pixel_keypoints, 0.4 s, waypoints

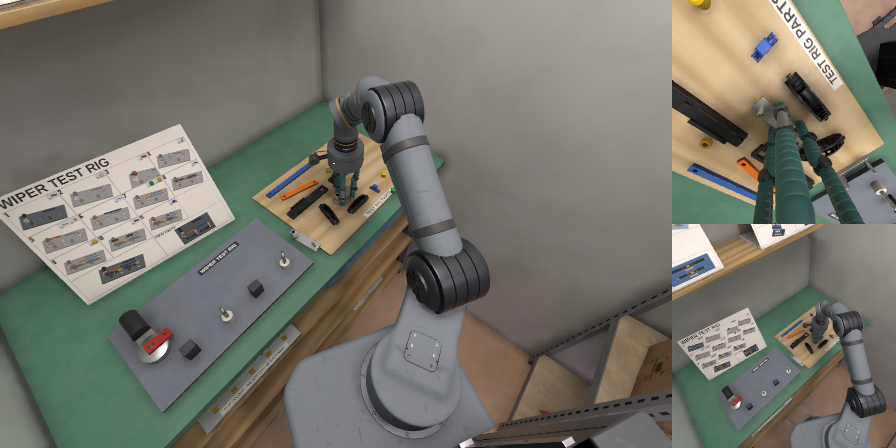R 27 -91 964, 1 61 80, 76 52 -40, 38. Camera 731, 0 -61 -79

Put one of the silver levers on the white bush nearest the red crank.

R507408483505449477509454493
